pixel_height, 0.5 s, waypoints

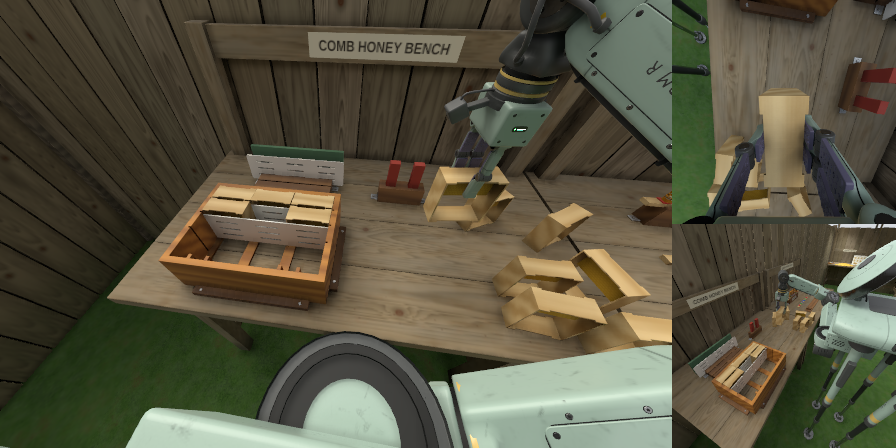R 242 256 334, 1 100 5, 2 -5 100, 39. Base. Head 8 49. Camera 519, 0 75 66, 100 0 0

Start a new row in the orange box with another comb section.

R361177262506505501496
